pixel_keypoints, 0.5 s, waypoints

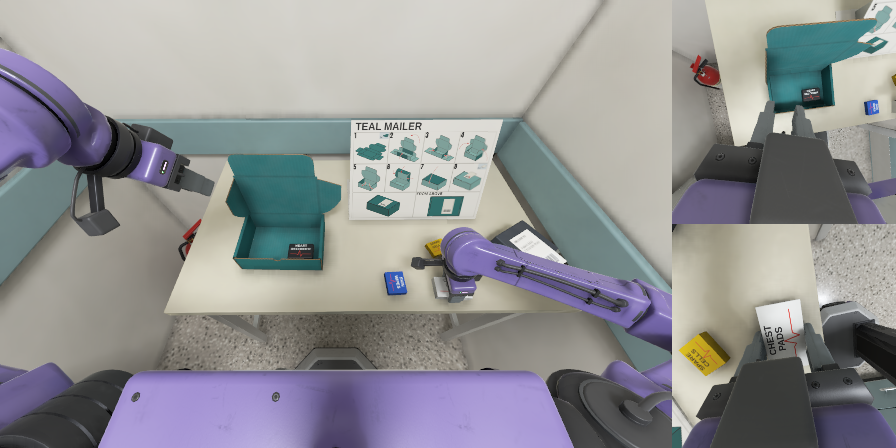R 308 169 599, 26 56 79, -4 82 -57, 54. L -247 -70 397, 15 13 98, 95 25 -18, 28. Base. Head 0 55. Camera 607, 0 -57 -82

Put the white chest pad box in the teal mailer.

R629549439619566440621603445 L287398500 B500500500
